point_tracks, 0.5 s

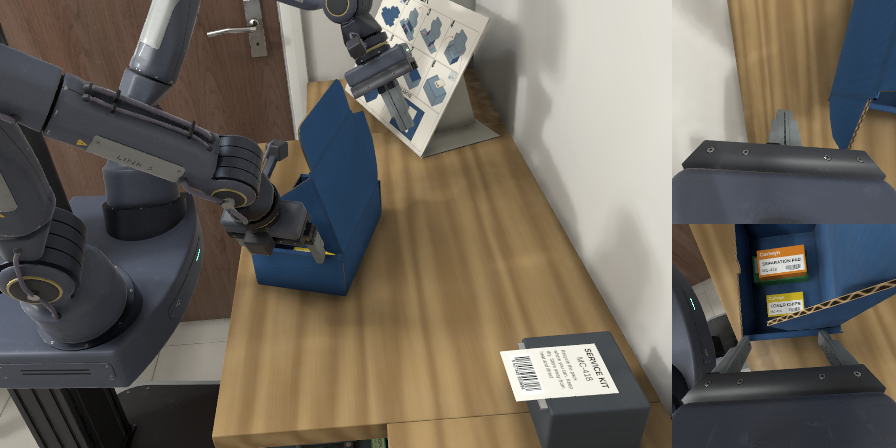R -76 39 965, 22 46 86, 95 11 -30, 98. L 119 -174 1092, 45 88 16, -83 34 45, 0. Base. Camera 1507, -8 -82 -56
0: (259.3, 211.1, 0.861)
1: (249.2, 244.3, 0.982)
2: (321.4, 253.5, 0.947)
10: (373.6, 57.1, 1.074)
11: (399.1, 124.0, 1.097)
12: (409.4, 119.2, 1.088)
base: (0.000, 0.000, 0.000)

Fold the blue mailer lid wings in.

0: (251.6, 213.9, 0.873)
1: (250.0, 248.6, 0.989)
2: (304.7, 254.7, 0.963)
10: (380.8, 57.6, 1.089)
11: (391.9, 127.9, 1.108)
12: (405.5, 124.2, 1.099)
